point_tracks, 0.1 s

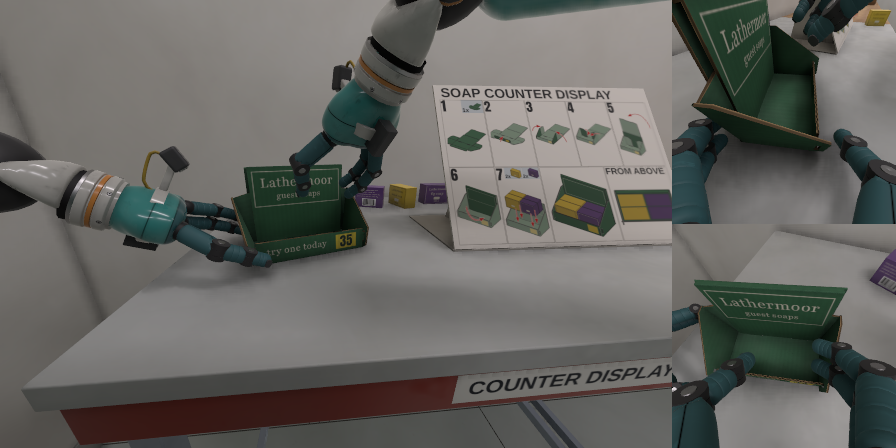R -12 -56 332, -37 53 76, 84 -15 51, 59, tips 0 -39 146, 12 37 147, -12 37 147. L -127 23 331, 76 30 58, 49 34 -80, 113, tips 0 62 146, 12 -68 147, -12 -68 146. Base. Head 7 19. Camera 157, 0 -95 -32
0: (365.4, 111.8, 0.240)
1: (302.4, 187.1, 0.311)
2: (348.5, 183.7, 0.352)
3: (0.000, -0.039, 0.146)
4: (0.012, 0.037, 0.147)
5: (-0.012, 0.037, 0.147)
10: (148.2, 212.7, 0.261)
11: (258.8, 259.9, 0.278)
12: (242.2, 223.7, 0.384)
13: (0.000, 0.062, 0.146)
14: (0.012, -0.068, 0.147)
15: (-0.012, -0.068, 0.146)
base: (0.000, 0.000, 0.000)
head: (0.120, 0.328)

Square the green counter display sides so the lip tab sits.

0: (392.2, 125.3, 0.254)
1: (327.2, 191.6, 0.332)
2: (369.9, 187.7, 0.369)
3: (0.000, -0.038, 0.146)
4: (0.012, 0.038, 0.147)
10: (110.1, 215.1, 0.240)
11: (232.9, 267.7, 0.253)
12: (222.5, 225.1, 0.366)
13: (0.000, 0.070, 0.145)
